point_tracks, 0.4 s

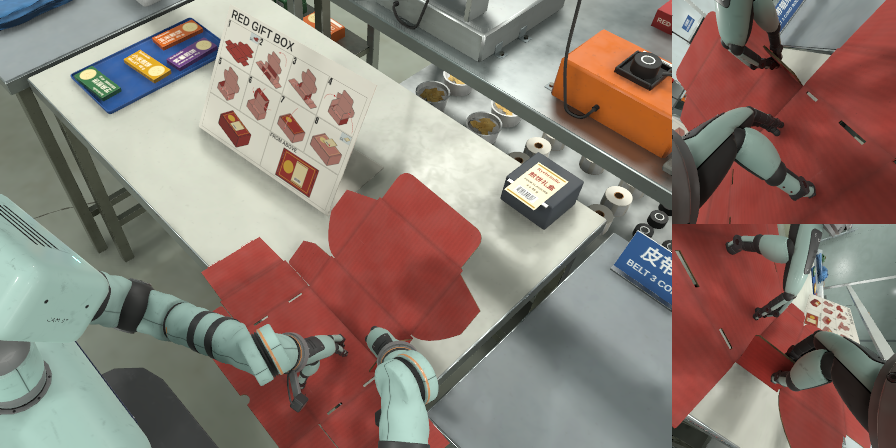R 102 214 1108, 41 24 88, -63 -63 46, 0, tips 12 35 104, 19 44 105, 6 45 105. L -25 257 1147, 1 59 81, -75 54 -39, 81, tips 12 8 103, 18 -89 104, 4 -84 105. Base. Camera 1870, -1 -62 -78
0: (368.8, 342.1, 1.002)
1: (398.2, 351.6, 1.103)
2: (390.4, 343.3, 1.113)
3: (0.012, 0.035, 0.104)
4: (0.019, 0.044, 0.105)
5: (0.006, 0.045, 0.105)
10: (318.9, 336.7, 1.050)
11: (299.4, 384.9, 1.128)
12: (342.0, 349.4, 1.166)
13: (0.012, 0.008, 0.103)
14: (0.018, -0.089, 0.104)
15: (0.004, -0.084, 0.105)
base: (0.000, 0.000, 0.000)

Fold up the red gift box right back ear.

0: (344.2, 369.4, 1.000)
1: (384.9, 364.1, 1.097)
2: (377.2, 355.5, 1.106)
3: (0.019, 0.065, 0.087)
4: (0.017, 0.026, 0.095)
5: (0.004, 0.033, 0.099)
10: (319.4, 337.4, 1.057)
11: (299.3, 385.7, 1.133)
12: (341.4, 350.6, 1.173)
13: (0.014, 0.006, 0.103)
15: (0.002, -0.093, 0.105)
